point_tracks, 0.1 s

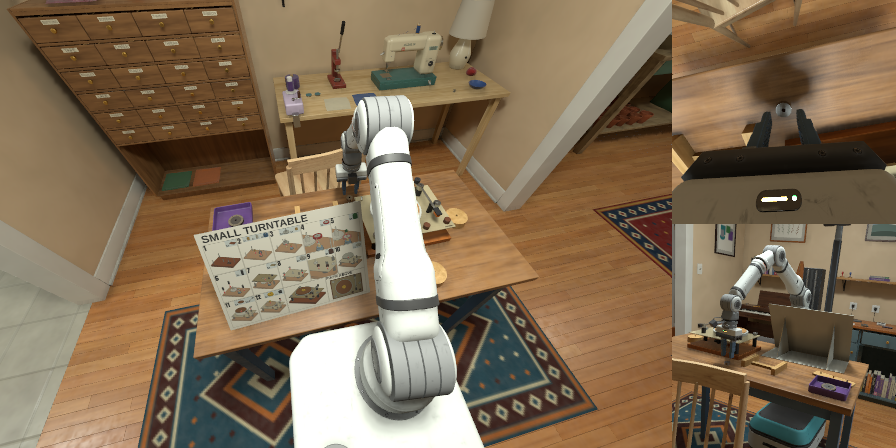R 56 -132 996, 0 62 79, 99 -9 6, 35. Base. Head -11 51. Camera 1546, 0 -62 -78
0: (350.3, 166.0, 0.901)
1: (342.1, 190.5, 0.994)
2: (355.9, 189.4, 0.998)
base: (0.000, 0.000, 0.000)
head: (-0.184, 0.898)

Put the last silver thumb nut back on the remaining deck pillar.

0: (350.1, 170.2, 0.916)
1: (342.0, 193.9, 1.009)
2: (355.6, 192.8, 1.012)
